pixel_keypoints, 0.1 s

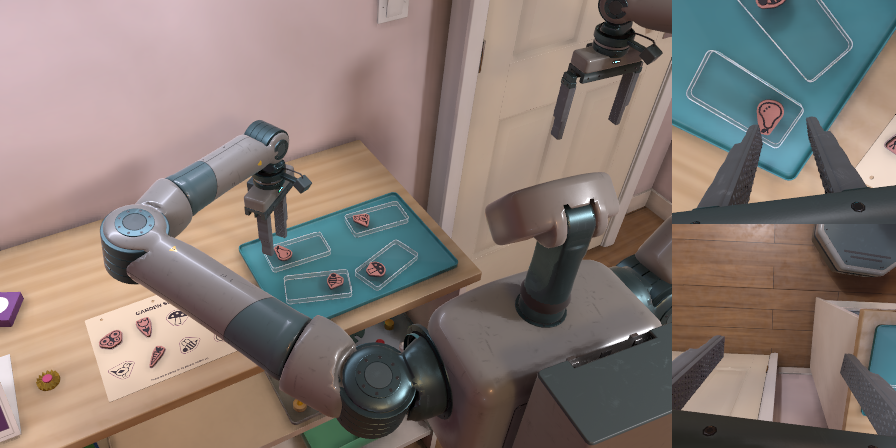R 502 -200 1322, 0 73 68, -93 25 -26, 128. L -132 35 1427, 0 73 68, -42 62 -67, 50. Base. Camera 1073, 0 -73 -68

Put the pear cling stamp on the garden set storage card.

R764271500 L442461512437538512455509511
